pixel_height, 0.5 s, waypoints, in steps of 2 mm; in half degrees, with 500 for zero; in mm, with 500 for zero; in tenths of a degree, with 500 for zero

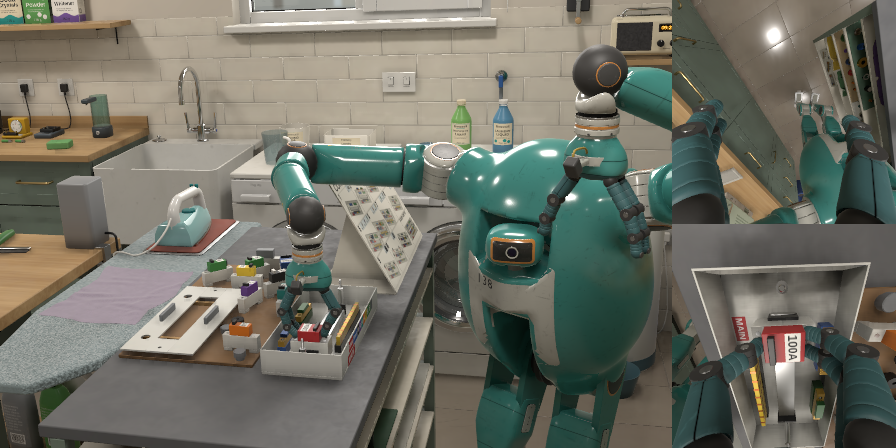R -81 690 1489, -2 100 0, -97 -2 22, 38, tips 0 -28 145, 12 27 146, -12 27 146. L 350 396 1135, 0 100 0, -72 0 69, 126, tips 0 75 145, 12 -74 147, -12 -74 147. Base. Camera 1647, -1 30 95, 100 5 0

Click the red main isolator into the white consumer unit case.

R309325482500501499508t500495500i500505501m500504500 L590234626500500500500 B500500500
